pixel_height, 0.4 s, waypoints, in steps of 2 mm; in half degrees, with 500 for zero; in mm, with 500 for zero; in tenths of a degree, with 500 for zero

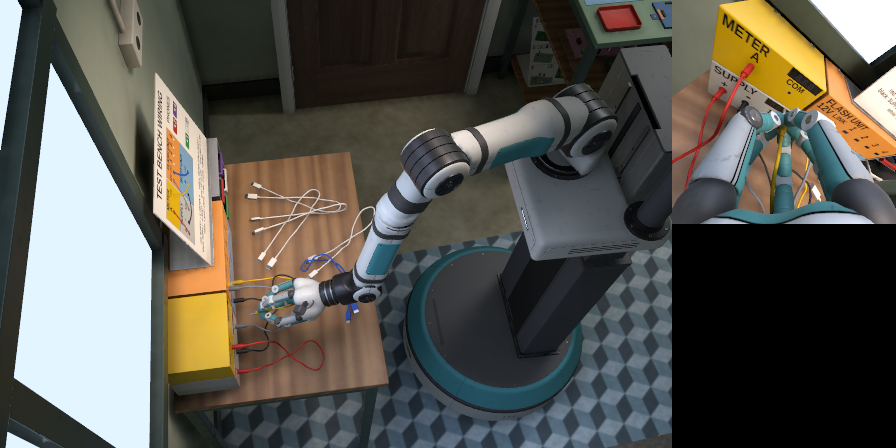R -174 1441 592, -93 35 -11, -1 29 96, 5, tips 0 -12 146, 9 -3 146, 5 7 147, -6 8 146, -12 -4 146. Base. Camera 2360, 0 87 50, 100 0 0

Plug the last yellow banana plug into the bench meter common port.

R250313454500500500495t500512493i482506488m488484486r511484488l517507489 B500500500
